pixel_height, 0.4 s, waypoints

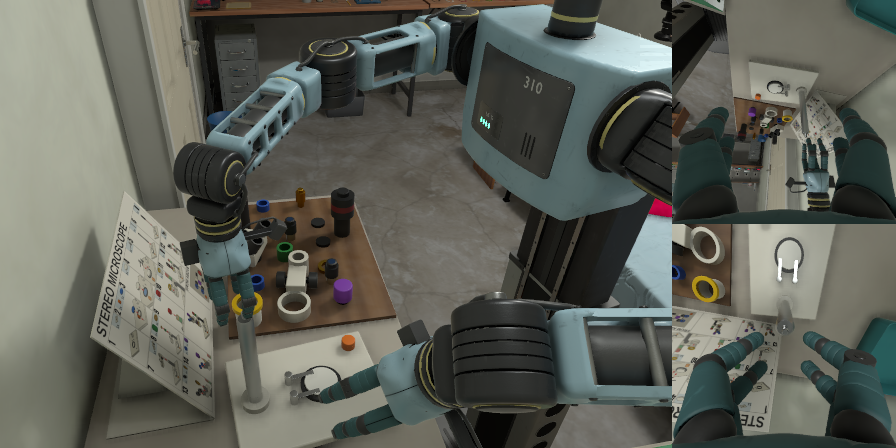R -151 534 537, -1 100 0, 40 1 -92, 40, tips 18 -28 131, 19 28 131, -19 27 131, -19 -27 131. L 64 464 337, -25 84 49, -89 0 -46, 112, tips 19 66 131, 19 -66 131, -19 -66 131, -19 66 131. Base. Camera 811, 1 59 81, 100 -1 0

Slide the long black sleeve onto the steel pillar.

R228256317499504507509t500496500i500504500m500505500r500495500 L388387347 B500500500
